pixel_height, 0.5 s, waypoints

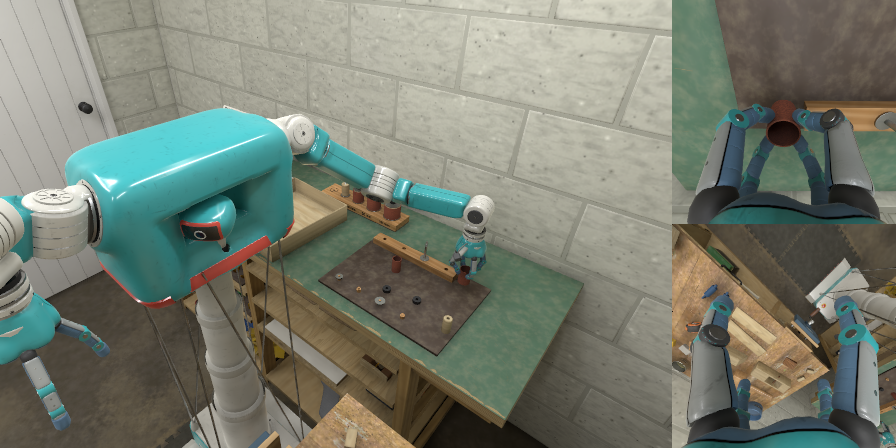R -369 447 302, -5 100 -7, 68 9 73, 126, tips 0 -73 123, 72 0 123, 0 72 123, -72 0 123. L 381 826 927, 1 100 0, -100 1 -6, 30, tips 0 21 123, 22 0 123, 0 -22 123, -22 0 122. Base. Camera 901, -1 58 82, 100 1 0

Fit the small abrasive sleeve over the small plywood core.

R039381454 L446236136500500500485t500485493i479500490m501521490r519500491 B500500500
